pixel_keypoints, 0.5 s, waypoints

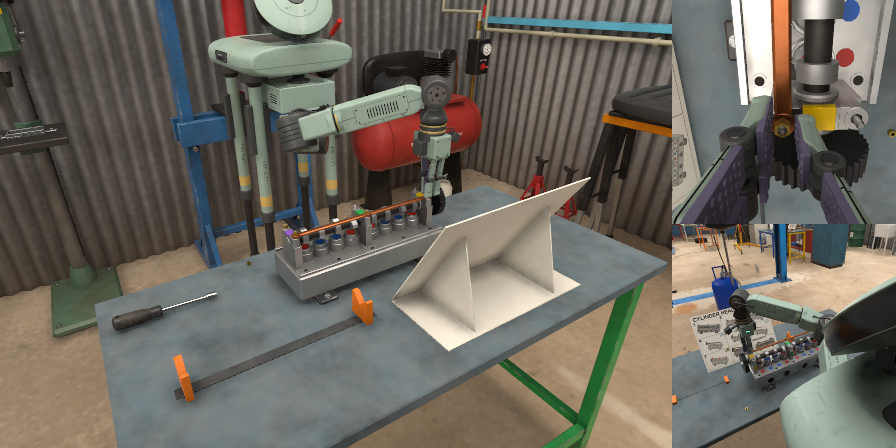R 241 -93 1167, 3 88 47, -49 -39 78, 15. Base. Camera 652, -3 -88 -47

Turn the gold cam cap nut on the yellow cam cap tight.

R594379500594448503588443497
